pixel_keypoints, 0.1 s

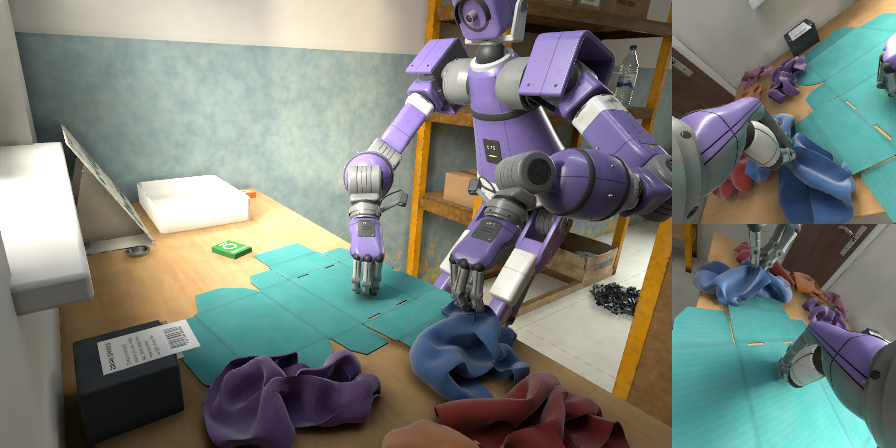R 70 128 851, -2 96 30, -3 29 -96, 0, tips 13 47 122, 21 48 124, 4 49 124, -13 51 122. L 208 123 689, -2 94 33, 74 -21 64, 0, tips 18 -36 124, 21 -52 126, 8 -50 126, -13 -48 121. Base. Camera 1155, 2 -94 -33

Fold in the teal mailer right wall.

R535522510533602513533609513t506525487i498485492m501493496r500500500 L636505505628606502624611507t501469486i498518491m497511494r500499501 B500500500
